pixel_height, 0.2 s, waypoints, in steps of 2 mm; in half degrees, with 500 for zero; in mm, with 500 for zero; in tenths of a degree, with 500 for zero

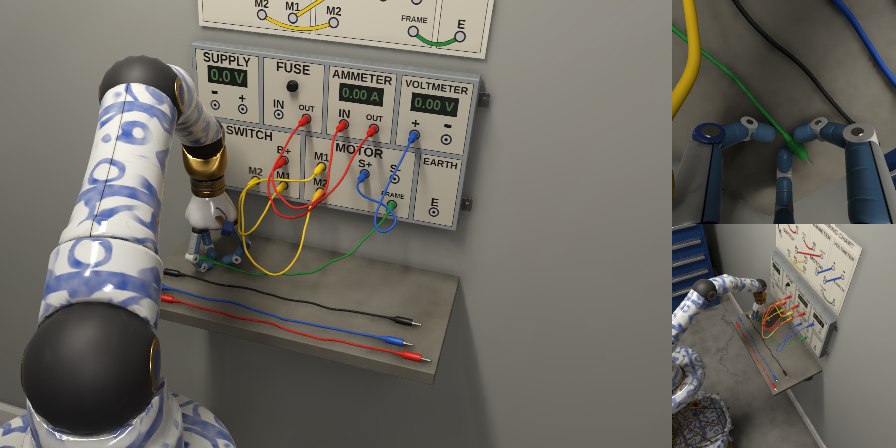R -192 637 1014, 6 100 -2, -100 6 3, 22, tips 0 -19 132, 16 10 132, -16 9 132. Base. Camera 1456, 2 47 88, 100 -5 0

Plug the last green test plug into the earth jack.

R216264409500500500498t500503500i498498500m502499500 B500500500
